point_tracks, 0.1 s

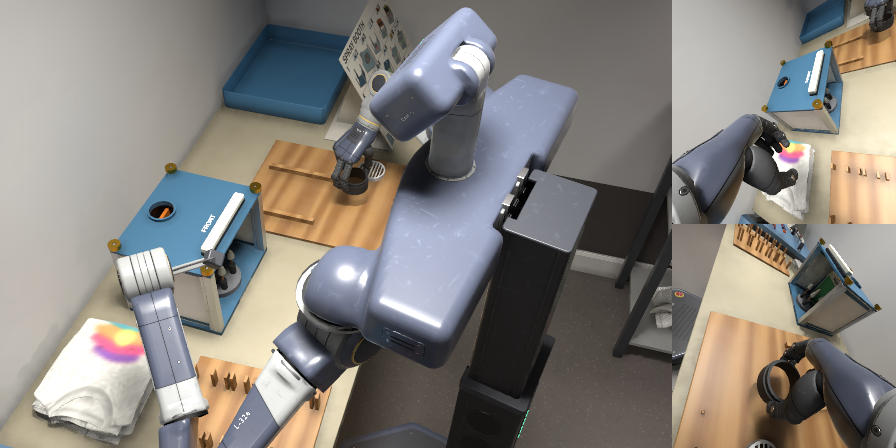R 46 -111 1736, 0 69 72, -73 49 -47, 60, tips 15 11 124, 24 85 125, 6 86 125, -10 42 56, -22 41 51. L -294 135 1219, 0 69 72, 38 67 -64, 34, tips 15 -22 124, 21 -71 125, 4 -71 125, -12 -72 121, -27 -73 109. Base. Camera 2055, 0 -69 -72
0: (355.0, 139.2, 1.649)
1: (365.5, 170.0, 1.755)
2: (342.0, 185.2, 1.717)
3: (0.015, 0.011, 0.124)
4: (0.024, 0.085, 0.125)
5: (0.006, 0.086, 0.125)
6: (-0.010, 0.042, 0.056)
7: (-0.022, 0.041, 0.051)
10: (150.1, 255.6, 1.133)
11: (166.5, 313.8, 1.202)
12: (159.6, 290.5, 1.237)
13: (0.015, -0.022, 0.124)
14: (0.021, -0.071, 0.125)
15: (0.004, -0.071, 0.125)
16: (-0.012, -0.072, 0.121)
17: (-0.027, -0.073, 0.109)
base: (0.000, 0.000, 0.000)

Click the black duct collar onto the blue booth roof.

0: (342.3, 133.5, 1.616)
1: (351.7, 166.7, 1.718)
2: (331.8, 179.3, 1.686)
3: (0.017, 0.044, 0.117)
4: (0.022, 0.068, 0.123)
5: (0.006, 0.069, 0.121)
6: (-0.011, 0.042, 0.056)
7: (-0.021, 0.042, 0.051)
10: (149.9, 255.6, 1.133)
11: (166.4, 313.8, 1.202)
12: (159.5, 290.5, 1.237)
15: (0.004, -0.071, 0.126)
